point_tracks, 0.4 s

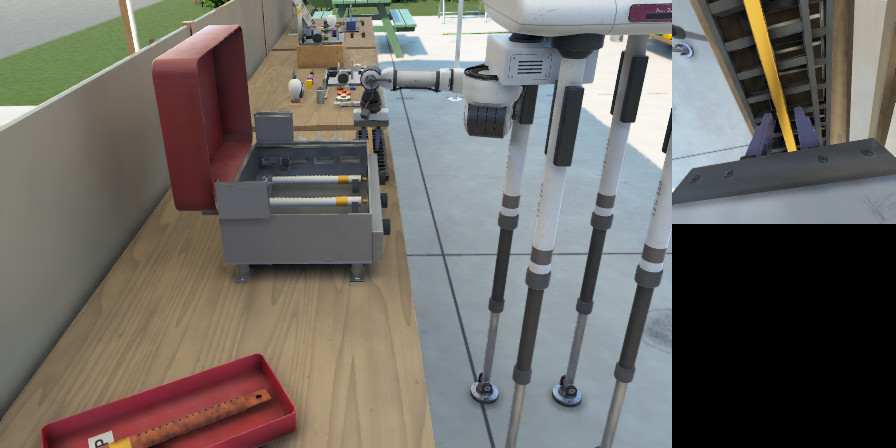R 114 -256 1883, 2 89 46, -100 0 4, 29. Base. Camera 674, -3 -89 -45
0: (370.1, 109.3, 1.828)
1: (377.4, 145.0, 1.882)
2: (362.3, 145.2, 1.884)
base: (0.000, 0.000, 0.000)

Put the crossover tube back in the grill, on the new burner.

0: (370.1, 109.9, 1.828)
1: (373.0, 145.7, 1.883)
2: (366.8, 145.7, 1.884)
